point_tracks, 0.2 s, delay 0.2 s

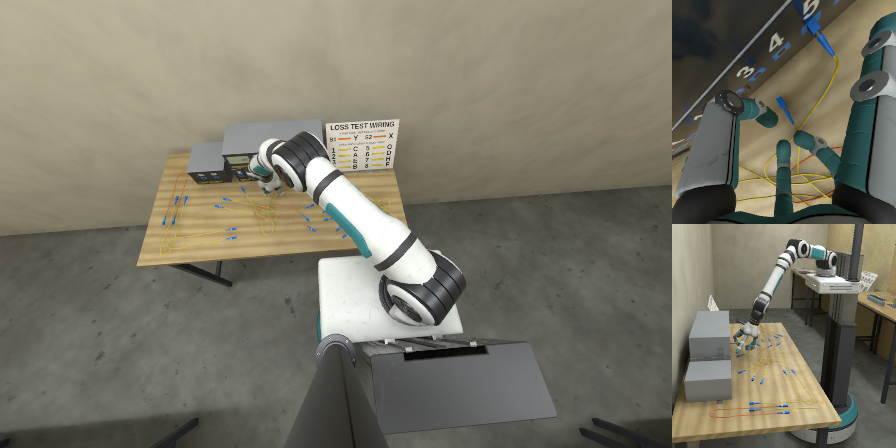R -286 -187 1065, -1 6 100, 1 100 -6, 27, tips 0 -24 133, 112 -36 130, 12 16 133, -12 16 133, -112 -36 129. Base. Camera 950, 0 -41 -91
0: (267.4, 177.0, 0.945)
1: (274.8, 178.8, 1.066)
2: (274.8, 188.5, 1.063)
3: (0.000, -0.024, 0.133)
4: (0.112, -0.036, 0.130)
5: (0.012, 0.016, 0.133)
6: (-0.012, 0.016, 0.133)
7: (-0.112, -0.036, 0.129)
base: (0.000, 0.000, 0.000)

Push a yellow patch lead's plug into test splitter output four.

0: (267.4, 176.5, 0.955)
1: (275.6, 180.1, 1.077)
2: (274.9, 188.7, 1.072)
3: (0.000, -0.020, 0.133)
4: (0.112, -0.037, 0.129)
5: (0.011, 0.016, 0.132)
6: (-0.012, 0.017, 0.133)
7: (-0.112, -0.037, 0.129)
